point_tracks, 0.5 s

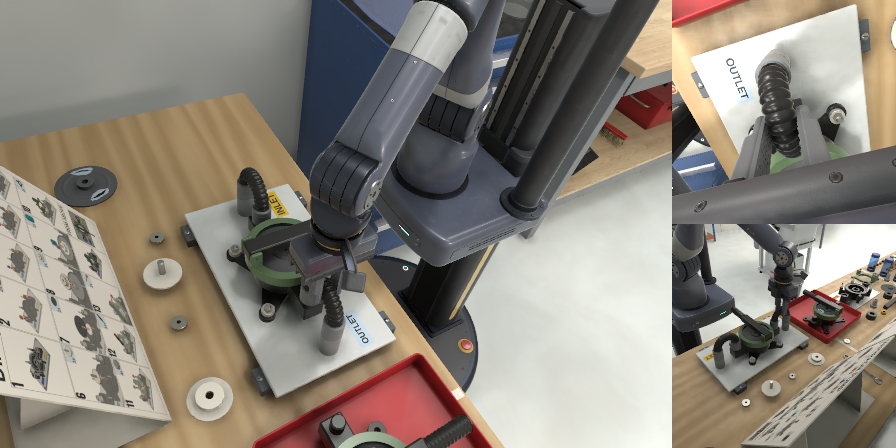R -16 98 761, -12 67 74, -85 31 -42, 25. Base. Camera 740, 13 -66 -74
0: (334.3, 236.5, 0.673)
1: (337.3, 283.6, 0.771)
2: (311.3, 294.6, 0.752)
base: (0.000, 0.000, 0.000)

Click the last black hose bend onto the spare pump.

0: (333.8, 236.5, 0.672)
1: (342.8, 281.1, 0.775)
2: (304.5, 297.3, 0.747)
